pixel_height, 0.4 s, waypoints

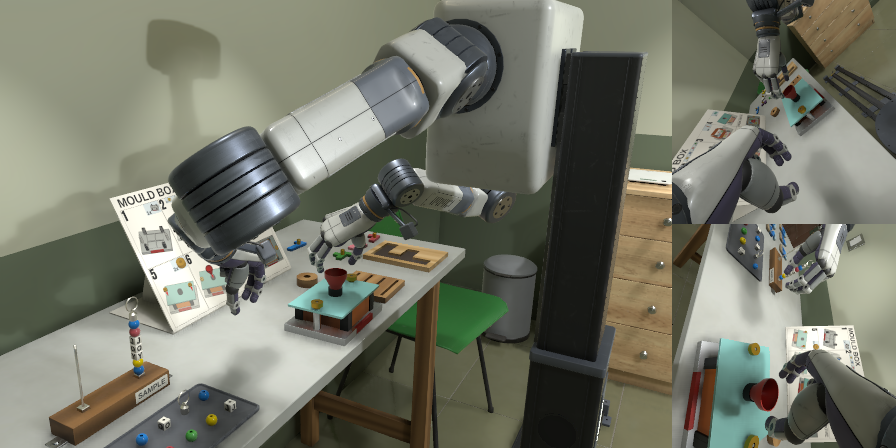R 3 441 1149, -15 87 46, -94 2 -34, 56, tips 15 11 124, 24 82 125, 6 82 125, -10 41 65, -22 39 59. L -160 437 948, -10 98 17, -41 12 -91, 31, tips 15 -24 124, 23 -70 125, 6 -70 125, -10 -40 66, -22 -39 60. Base. Camera 574, 0 30 95, 100 -1 0

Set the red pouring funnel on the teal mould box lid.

R344233163482472491501t500500500m500500500r500499500l500500500 L242300137500500500501t500500500i500500500m499500500r500500499l500500500 B500500500
